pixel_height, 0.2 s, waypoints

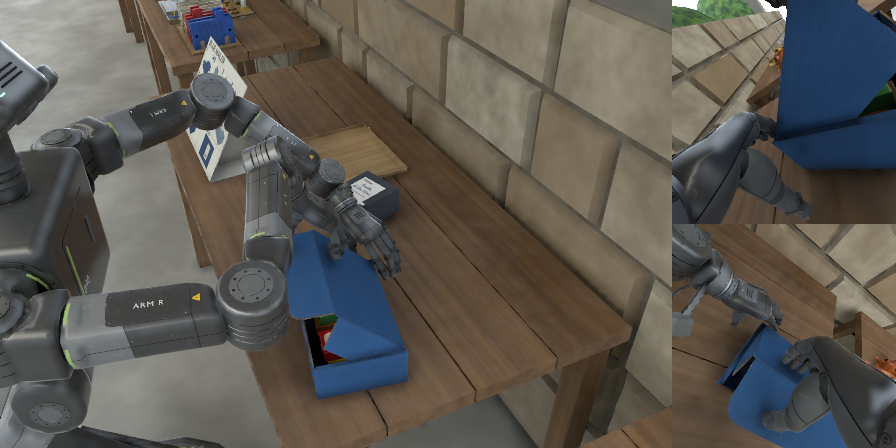R -95 767 929, -23 97 -5, 95 23 20, 70, tips 15 4 124, 21 90 125, 4 89 125, -13 90 121, -27 91 108. L 20 920 1032, 19 95 -24, -61 31 74, 96, tips 15 12 123, 21 -106 124, 4 -106 126, -12 -107 122, -28 -101 104. Base. Camera 973, -4 61 79, 100 6 0

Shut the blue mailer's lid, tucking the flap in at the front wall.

R310246205501500497501t500500500i500500500m500500500r500500500 L368267052t500500500i500500500m500500500r500500500l499497498 B500500500
